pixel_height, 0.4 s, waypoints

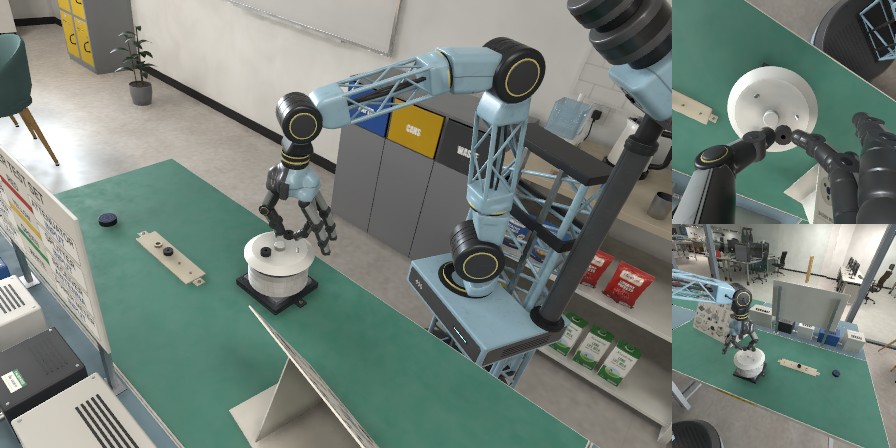R -35 635 868, -1 100 0, 97 1 -26, 19, tips 0 -23 175, 30 97 176, 0 19 178, -30 98 175. Base. Camera 826, 7 57 82, 99 -12 0

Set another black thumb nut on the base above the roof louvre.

R299236178500481500485t500509498i500500500m500487495r500500500 B500500500
